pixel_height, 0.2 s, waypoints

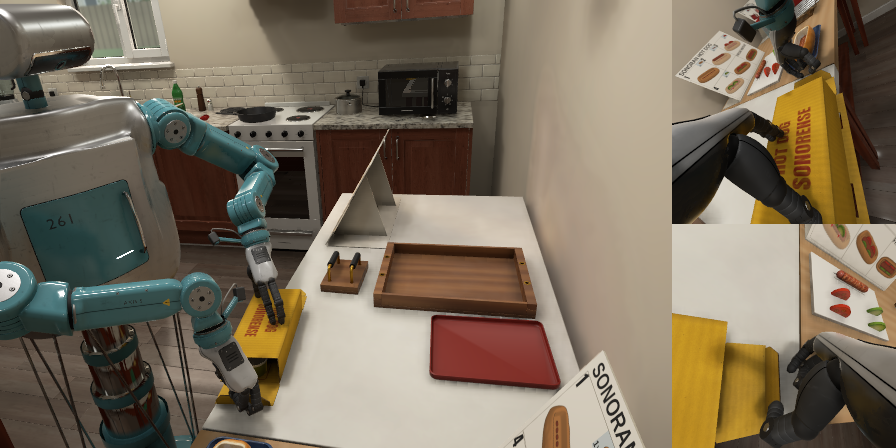R -227 641 665, -24 94 24, 65 34 -68, 28, tips 16 17 107, 16 77 107, 6 43 74. L -197 594 892, 0 100 0, -45 0 89, 96, tips 16 12 123, 21 -106 124, 4 -112 124. Base. Camera 670, -3 41 91, 100 7 0

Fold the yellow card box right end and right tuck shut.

R236397028500500500501t500499500i500500500m501500500 L266307065505499503496t500500500i500498499m499514504 B500500500
